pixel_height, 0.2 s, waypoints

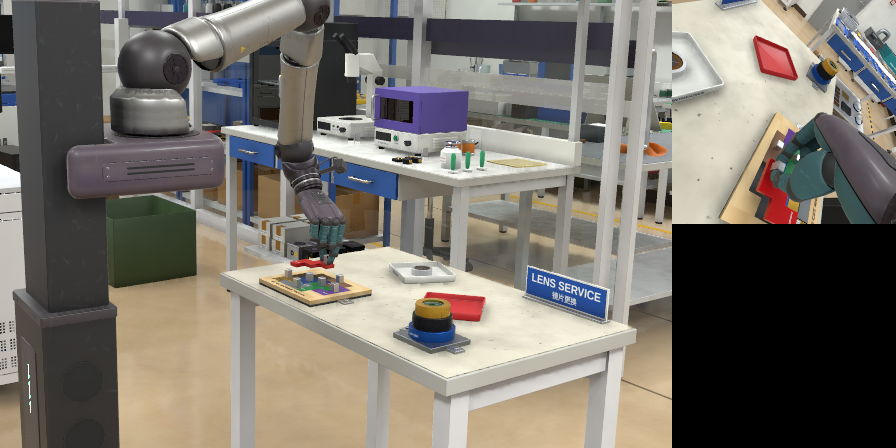R -7 484 1891, -3 100 -1, 59 1 -81, 2, tips 15 34 124, 16 57 126, 7 45 63, -10 42 57, -22 42 51. Base. Camera 544, 0 22 98, 100 -2 0

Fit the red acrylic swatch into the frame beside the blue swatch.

R326261047500503500498t500508498i501493497m500500500r500500500l500500500 B500500500
